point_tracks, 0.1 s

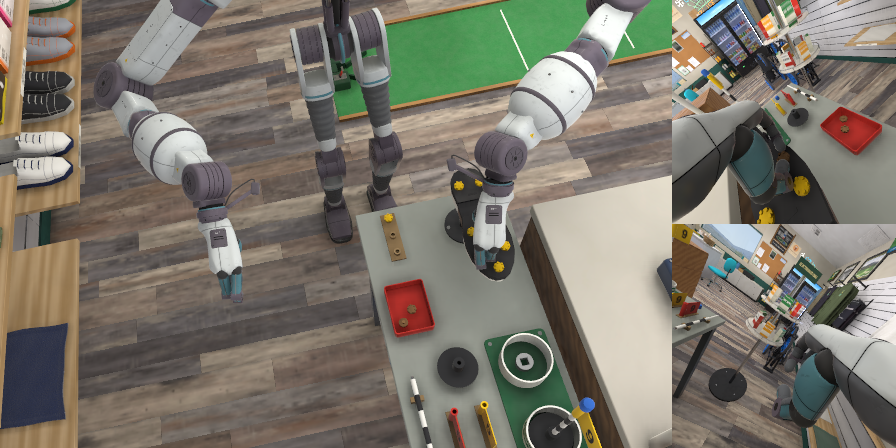R -216 147 1384, 10 77 63, 13 62 -77, 13, tips 24 35 134, 26 82 136, 9 54 93. L 332 64 1441, 7 51 86, 6 -86 50, 7, tips 22 -38 134, 27 -74 136, 9 -55 79. Base. Camera 2255, -8 -48 -88
0: (225.6, 249.4, 1.308)
1: (237.0, 284.3, 1.397)
2: (237.2, 294.8, 1.372)
3: (0.024, 0.035, 0.134)
4: (0.026, 0.082, 0.136)
5: (0.009, 0.054, 0.093)
10: (486.2, 224.7, 1.338)
11: (478.9, 245.9, 1.448)
12: (479.6, 256.2, 1.435)
13: (0.022, -0.038, 0.134)
14: (0.027, -0.074, 0.136)
15: (0.009, -0.055, 0.079)
base: (0.000, 0.000, 0.000)

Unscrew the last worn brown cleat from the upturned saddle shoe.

0: (225.5, 249.2, 1.308)
1: (237.0, 284.2, 1.397)
2: (237.1, 294.8, 1.371)
4: (0.025, 0.081, 0.136)
5: (0.009, 0.054, 0.092)
10: (484.6, 224.3, 1.343)
11: (477.0, 247.4, 1.450)
12: (480.8, 254.5, 1.440)
13: (0.029, -0.067, 0.117)
14: (0.033, -0.047, 0.117)
